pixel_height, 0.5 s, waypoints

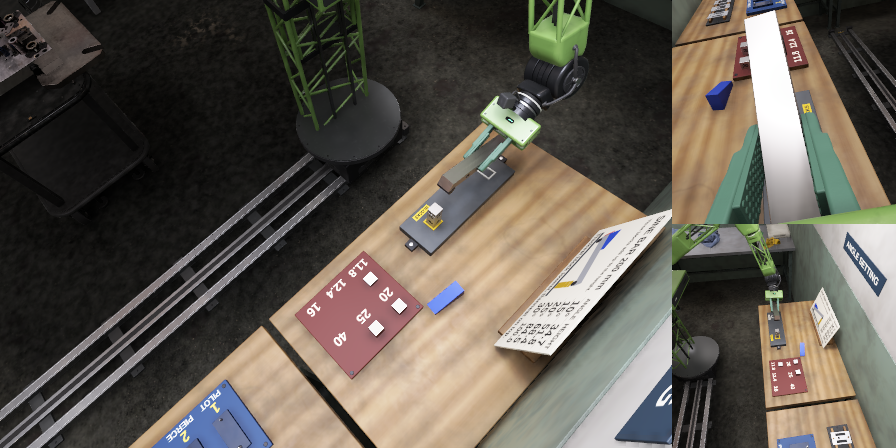R 184 786 502, -70 42 -58, -67 -9 74, 30. Base. Camera 931, -13 89 43, 99 14 0

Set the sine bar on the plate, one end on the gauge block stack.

R463178109500500500488 B500500500
